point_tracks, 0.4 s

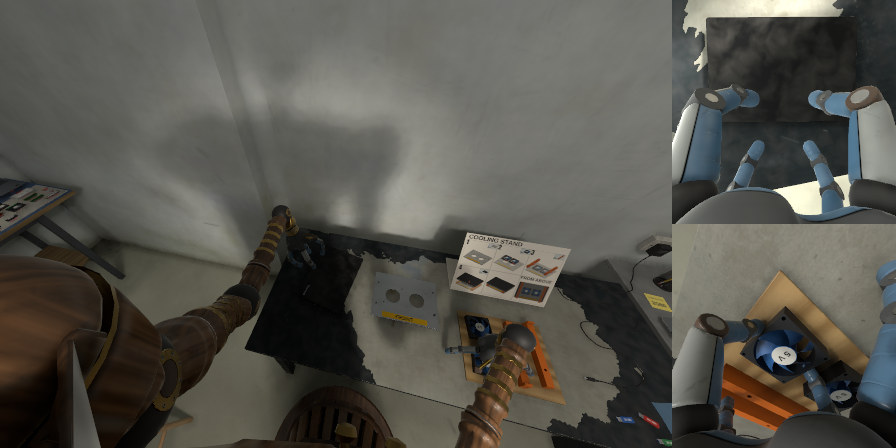R 589 545 885, 12 70 70, 29 -70 65, 87, tips 0 -51 179, 140 0 161, 0 55 181, -140 0 161. L -125 170 1119, 38 75 54, 28 47 -84, 100, tips 0 60 179, 59 0 179, 0 -59 179, -59 0 179. Base. Camera 1050, 0 -68 -73
0: (496.7, 352.6, 0.801)
1: (486.9, 377.2, 0.851)
2: (483.0, 347.2, 0.920)
3: (0.000, -0.051, 0.179)
4: (0.140, 0.000, 0.161)
5: (0.000, 0.055, 0.181)
6: (-0.140, 0.000, 0.161)
10: (298.4, 240.1, 1.054)
11: (312.2, 264.6, 1.069)
12: (307.6, 250.3, 1.169)
13: (0.000, 0.060, 0.179)
14: (0.059, 0.000, 0.179)
15: (0.000, -0.059, 0.179)
16: (-0.059, 0.000, 0.179)
base: (0.000, 0.000, 0.000)

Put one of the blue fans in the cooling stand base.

0: (502.1, 347.4, 0.770)
1: (491.3, 371.0, 0.825)
2: (487.5, 344.7, 0.884)
3: (0.000, -0.040, 0.176)
5: (0.000, 0.040, 0.177)
14: (0.060, 0.000, 0.179)
15: (0.000, -0.060, 0.179)
16: (-0.060, 0.000, 0.179)
